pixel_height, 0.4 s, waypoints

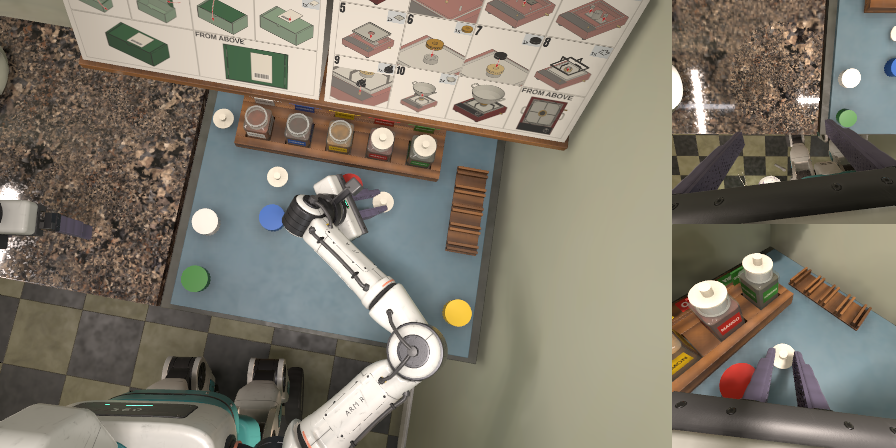R 97 1086 213, 58 78 25, 40 0 -91, 28. L -500 880 120, 0 100 0, 100 0 -2, 128. Base. Camera 1158, 1 99 15, 100 -1 0

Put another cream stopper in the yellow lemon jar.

R383199048500500500500 L045230279 B500500500
